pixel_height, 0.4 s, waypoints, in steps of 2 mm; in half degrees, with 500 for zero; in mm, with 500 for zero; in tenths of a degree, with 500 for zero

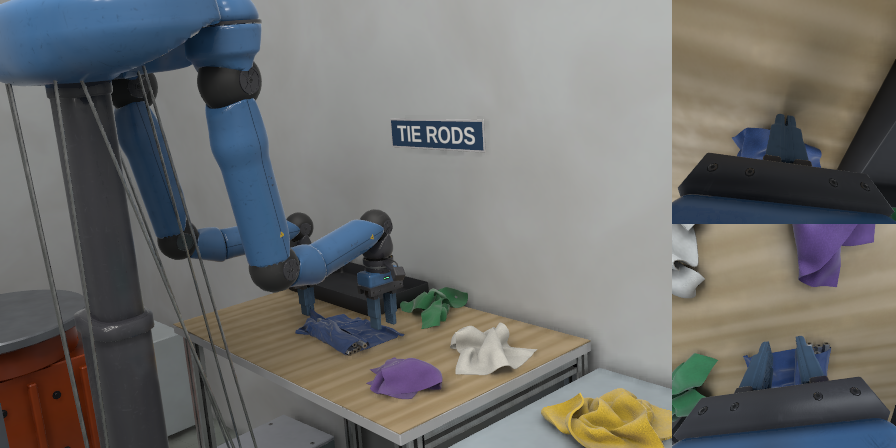R 52 611 1698, 0 100 0, -80 0 -60, 34. L -135 652 1947, 0 100 0, 80 0 60, 2. Base. Camera 1544, -2 22 98, 100 9 0

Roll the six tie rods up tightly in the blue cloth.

R382320466500500500499 L303303454499500500501 B500500500
